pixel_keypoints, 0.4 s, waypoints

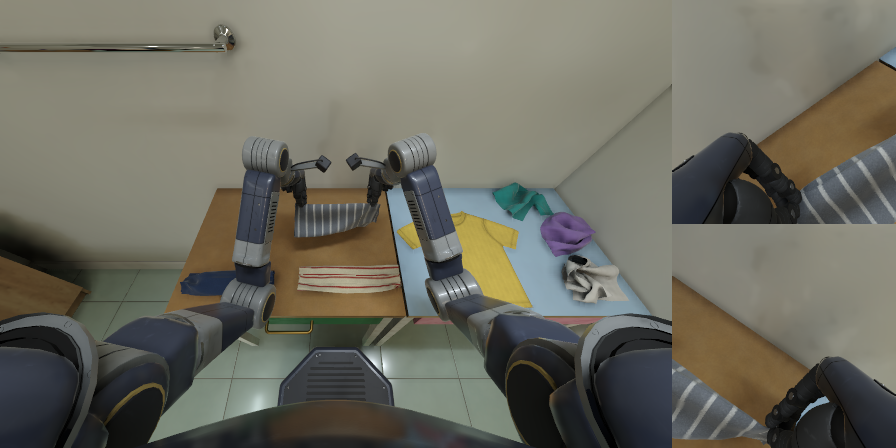R 105 -71 646, -9 68 73, -2 -73 68, 0, tips 15 35 125, 24 46 124, 7 48 125, -10 43 56, -22 42 51. L -99 -66 644, 7 68 73, -1 73 -69, 0, tips 15 -37 123, 23 -46 124, 5 -50 125, -10 -43 56, -22 -42 51. Base. Head 0 54. Camera 1448, 0 -58 -82

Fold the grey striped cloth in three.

R545410500535463515534453519t501513496i498497498m499495497r500500500l500500500 L456412500465465516466454519t500494498i499502499m500503498r500500500l500500500 B500500500 E499500
